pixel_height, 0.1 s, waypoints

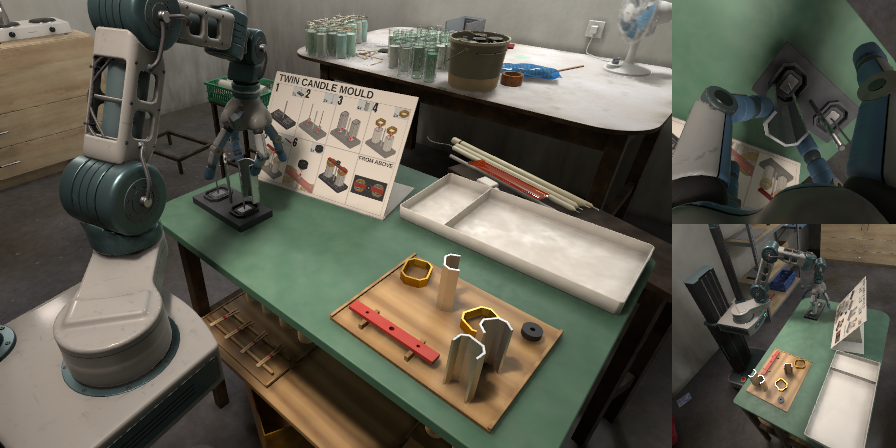R -202 466 947, -7 100 -6, -66 0 75, 40, tips 0 -29 157, 97 0 155, 0 31 157, -98 0 155. Base. Camera 602, 0 55 83, 100 0 0

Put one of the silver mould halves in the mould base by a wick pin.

R244167131501500500485t500514494i501500500m500476489r500500500 B500500500
